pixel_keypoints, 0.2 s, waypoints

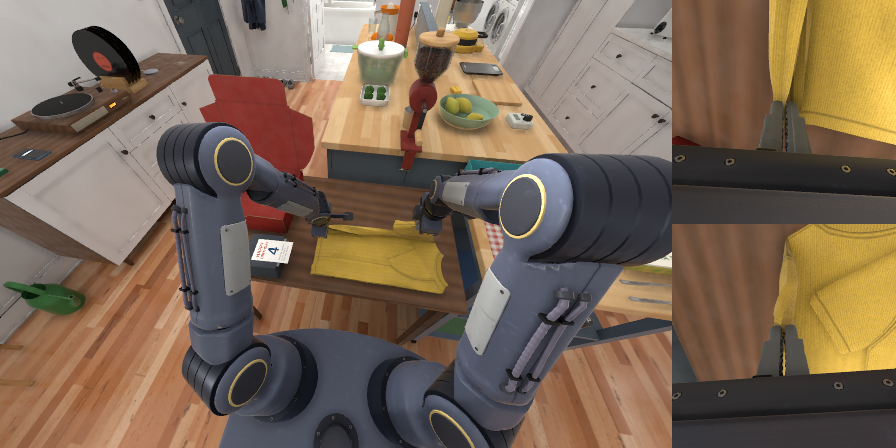R 267 6 711, 5 35 93, -15 93 -34, 3. L -40 10 807, 6 24 97, -15 96 -23, 3. Base. Camera 687, 0 -61 -80

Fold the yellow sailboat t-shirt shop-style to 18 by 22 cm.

R597496472582511476582517481 L484496495488508500489503496 B500500500
